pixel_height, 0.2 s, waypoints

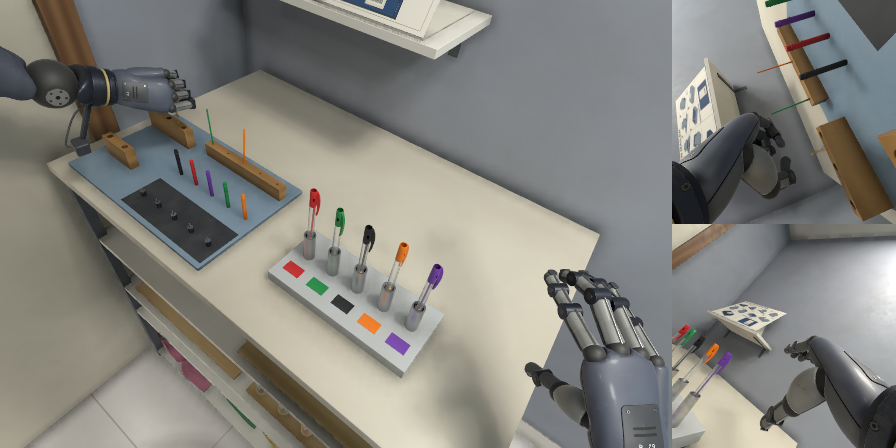R 256 372 215, -7 43 90, -3 -90 43, 96, tips 15 -12 123, 21 106 124, 4 106 125, -13 107 122, -28 104 102. L -283 435 738, 18 41 89, -98 1 19, 7, tips 18 -31 106, 18 -63 108, 6 -43 74, -10 -41 65, -22 -39 59. Base. Camera 553, 6 72 69, 100 -8 0

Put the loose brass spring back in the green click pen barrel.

R546327181500500500500t500500500i500500500m500500500r500500500l500500500 L177103096499499501501t500501501i500500500m500500499r500500499l500500500 B500500500
